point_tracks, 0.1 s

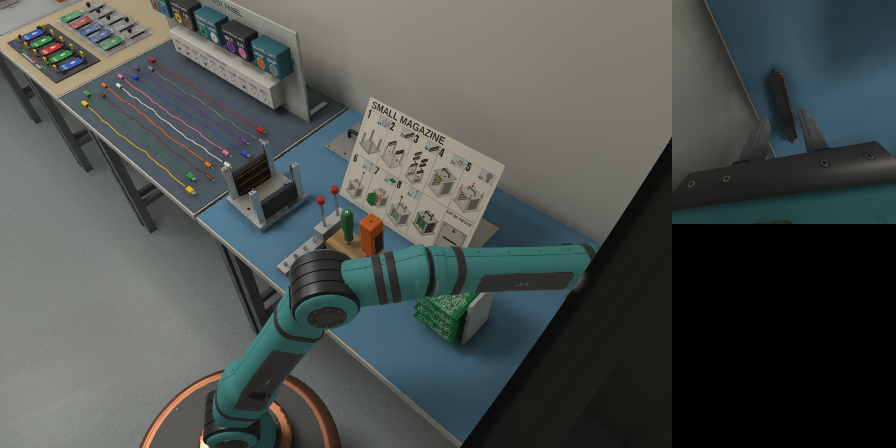R 544 222 1164, 8 65 76, -66 -53 53, 39. Base. Camera 1142, -8 -65 -76
0: (600.5, 295.1, 1.073)
1: (596.7, 333.6, 1.149)
2: (572.2, 316.4, 1.180)
base: (0.000, 0.000, 0.000)

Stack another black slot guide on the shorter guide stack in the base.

0: (600.1, 295.9, 1.076)
1: (596.3, 334.3, 1.152)
2: (571.8, 317.2, 1.183)
